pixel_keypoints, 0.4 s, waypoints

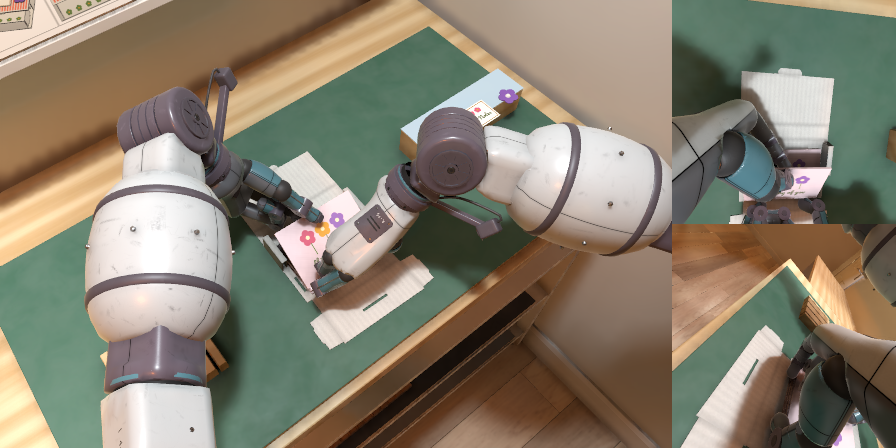R 21 67 859, -15 36 92, -81 49 -32, 35, tips 21 20 139, 23 96 141, 9 54 93. L -41 -12 856, 88 39 28, 39 -25 -89, 0, tips 21 -49 153, 24 -69 155, 8 -55 79. Base. Camera 1579, -2 -54 -84

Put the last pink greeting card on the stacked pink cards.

R530530508530554508497585506t502498502i500500501m500500500 L399440487475490508469491507t500504500i499497500m500500500
